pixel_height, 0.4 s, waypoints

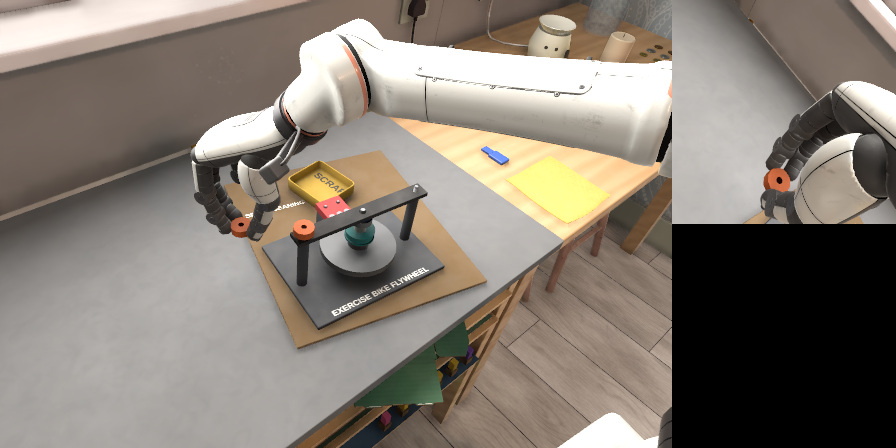R -97 506 504, 0 100 -1, -88 1 47, 20, tips 22 43 177, 33 84 178, 9 84 178, -14 61 79, -31 59 72. Base. Camera 641, 5 70 71, 100 -7 0

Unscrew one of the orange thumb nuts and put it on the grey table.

R199257079501534500486t501515496i499493498m500493497r500500499l501499501 B500500500
